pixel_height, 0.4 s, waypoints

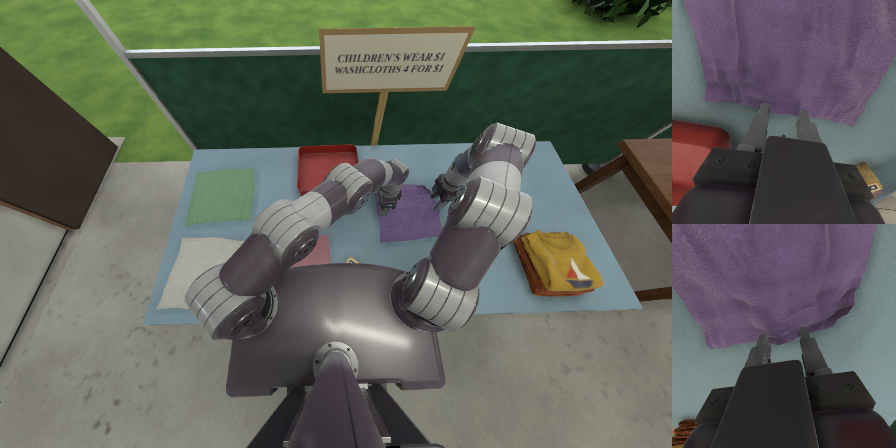R 396 793 466, 0 100 2, -9 -1 100, 43. L 180 795 439, 0 100 1, 8 1 -100, 41. Base. Camera 841, 0 91 42, 100 0 0

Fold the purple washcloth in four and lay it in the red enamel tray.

R433208014499500500500 L382212015499500500500 B500500500
